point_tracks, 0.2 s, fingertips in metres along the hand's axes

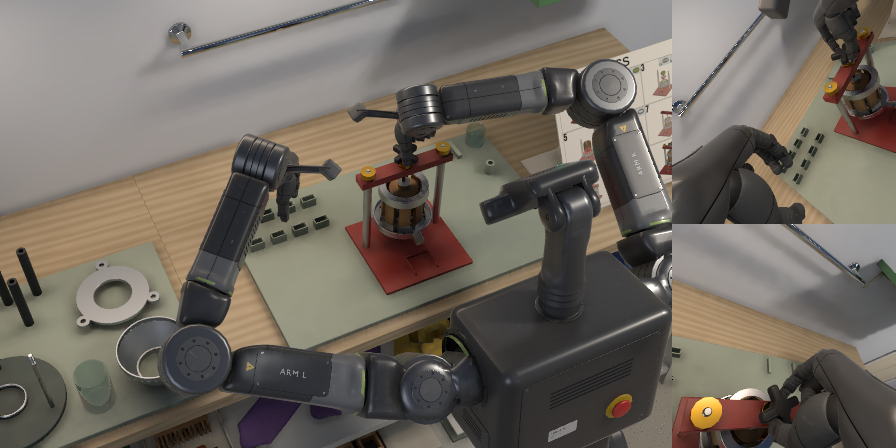R 128 -131 1723, 1 67 74, 6 -74 67, 12, tips 13 29 124, 16 66 125, 7 45 62, -10 43 56, -22 42 51. L -84 -36 1585, 1 67 74, -9 74 -67, 40, tips 15 -19 124, 24 -74 125, 6 -75 125, -10 -40 66, -22 -39 59. Base. Camera 1434, -1 -67 -74
0: (407.6, 101.7, 1.634)
1: (404.7, 157.8, 1.713)
2: (404.8, 146.0, 1.734)
3 thumb: (0.013, 0.029, 0.124)
4 index: (0.016, 0.066, 0.125)
5 middle: (0.007, 0.045, 0.062)
6 ring: (-0.010, 0.043, 0.056)
7 little: (-0.022, 0.042, 0.051)
10: (282.0, 149.9, 1.496)
11: (283.3, 214.7, 1.565)
12: (287.9, 188.8, 1.605)
13 thumb: (0.015, -0.019, 0.124)
14 index: (0.024, -0.074, 0.125)
15 middle: (0.006, -0.075, 0.125)
16 ring: (-0.010, -0.040, 0.066)
17 little: (-0.022, -0.039, 0.059)
base: (0.000, 0.000, 0.000)

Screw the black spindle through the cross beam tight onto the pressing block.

0: (407.6, 101.8, 1.634)
1: (404.7, 161.0, 1.707)
2: (404.8, 142.9, 1.740)
3 thumb: (0.014, 0.014, 0.124)
4 index: (0.015, 0.080, 0.125)
5 middle: (0.007, 0.043, 0.069)
6 ring: (-0.010, 0.042, 0.060)
7 little: (-0.021, 0.040, 0.056)
10: (281.8, 149.9, 1.497)
11: (283.1, 214.6, 1.565)
12: (287.7, 188.8, 1.606)
13 thumb: (0.016, -0.019, 0.124)
17 little: (-0.021, -0.039, 0.059)
